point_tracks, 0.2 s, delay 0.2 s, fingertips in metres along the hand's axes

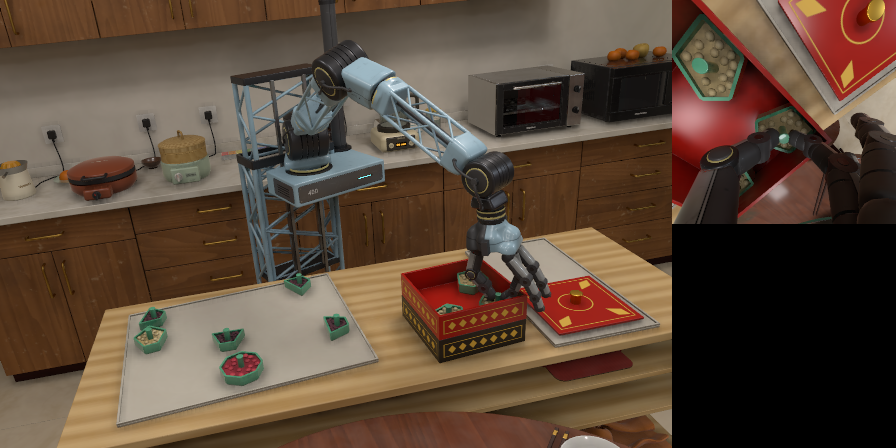R 364 153 1265, 18 92 35, 85 4 -53, 8, tips 0 -17 176, 30 96 176, 0 15 178, -30 95 176. Base. Camera 782, -9 -92 -39
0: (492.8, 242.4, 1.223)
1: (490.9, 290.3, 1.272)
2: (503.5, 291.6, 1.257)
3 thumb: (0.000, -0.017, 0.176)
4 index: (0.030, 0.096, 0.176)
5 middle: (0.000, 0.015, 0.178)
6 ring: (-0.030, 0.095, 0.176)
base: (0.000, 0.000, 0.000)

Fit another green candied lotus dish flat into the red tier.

0: (492.9, 239.7, 1.221)
1: (490.5, 287.8, 1.270)
2: (504.1, 289.2, 1.254)
3 thumb: (0.000, -0.018, 0.176)
4 index: (0.030, 0.096, 0.175)
5 middle: (0.000, 0.016, 0.178)
